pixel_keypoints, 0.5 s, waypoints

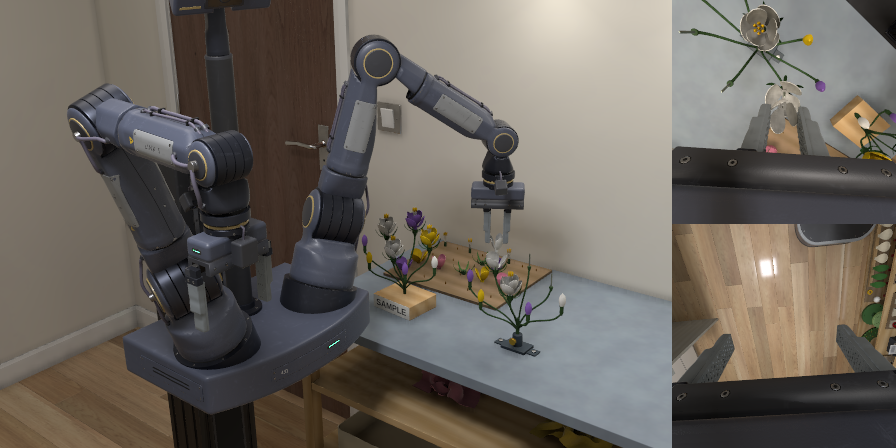R -147 120 1255, 4 93 36, 67 -29 68, 110. L 352 28 1901, 4 93 36, -98 -4 20, 27. Base. Camera 973, -4 -93 -36

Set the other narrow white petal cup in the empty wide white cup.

R391507500363647500430598500 L659448502648525501667526502 B500500500
